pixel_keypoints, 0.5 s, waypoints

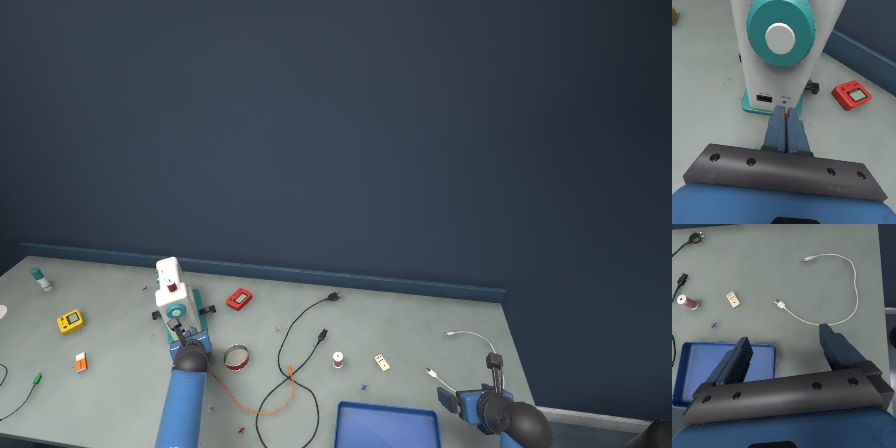R 290 382 738, -5 25 97, 100 -5 7, 94. L -421 324 957, -38 -4 92, 89 -27 36, 6. Base. Camera 896, 0 -80 -60

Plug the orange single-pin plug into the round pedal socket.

R653774500 L355686501359660499353665503 B500500500
